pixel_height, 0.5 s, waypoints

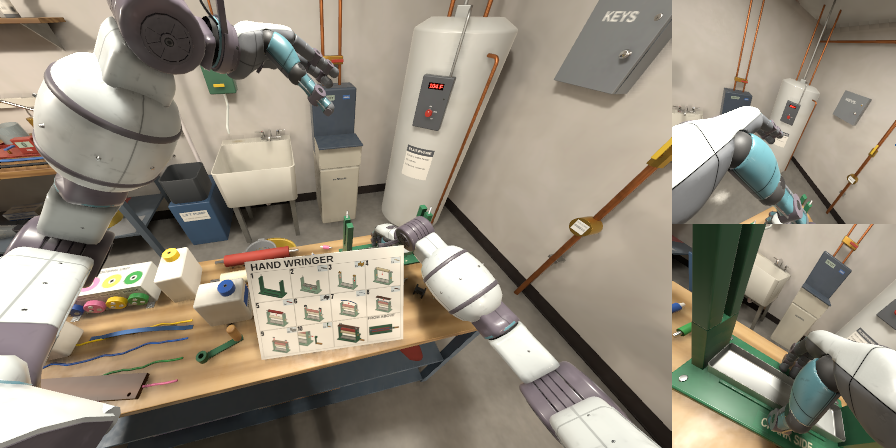R 178 691 571, -3 100 3, -22 -3 98, 68, tips 21 14 153, 34 102 155, 9 102 154. L -17 106 483, 81 59 6, -3 15 -99, 119, tips 21 14 152, 30 -130 154, 6 -130 154. Base. Camera 728, 0 69 72, 100 0 0

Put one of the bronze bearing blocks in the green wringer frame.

R382240096500500500501t500500500i500500500m500500500 B500500500
